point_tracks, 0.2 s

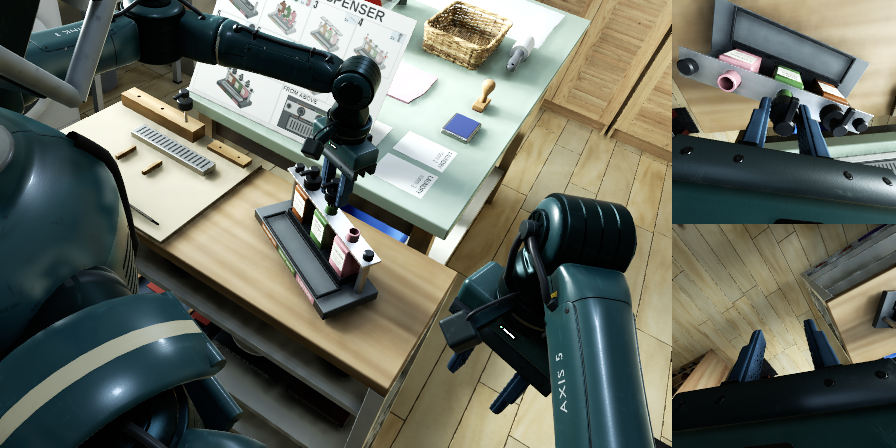R 147 158 542, -17 71 69, -65 -60 46, 46. L -2 -53 901, -15 71 69, -61 -62 50, 30. Base. Camera 1536, 16 -71 -69
0: (528.3, 308.2, 0.460)
1: (505.2, 403.3, 0.527)
2: (454.7, 355.7, 0.557)
10: (345.4, 133.1, 0.819)
11: (324.8, 183.1, 0.914)
12: (342.9, 200.4, 0.889)
base: (0.000, 0.000, 0.000)

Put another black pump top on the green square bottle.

0: (528.3, 308.0, 0.459)
1: (505.1, 403.2, 0.527)
2: (454.6, 355.5, 0.557)
10: (344.9, 138.2, 0.826)
11: (329.8, 192.3, 0.914)
12: (337.1, 199.3, 0.904)
